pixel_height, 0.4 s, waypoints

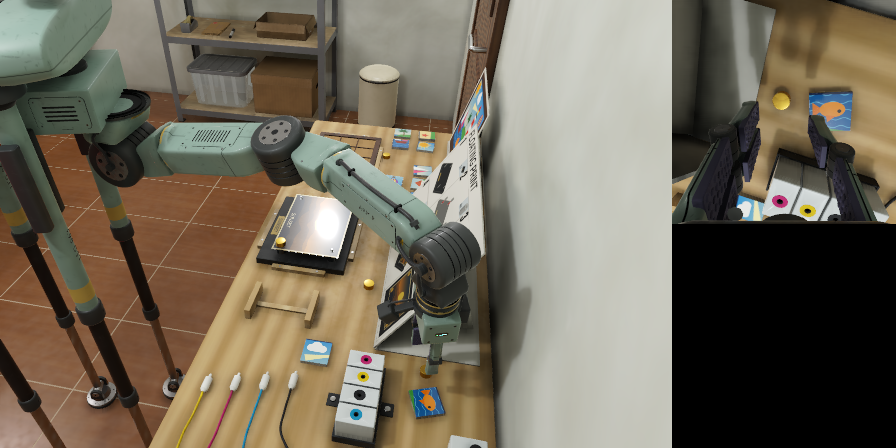R 159 676 518, 6 99 14, 7 14 -99, 44. Base. Camera 757, 1 62 78, 100 -1 0

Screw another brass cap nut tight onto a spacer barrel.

R426365024500500500486 B500500500
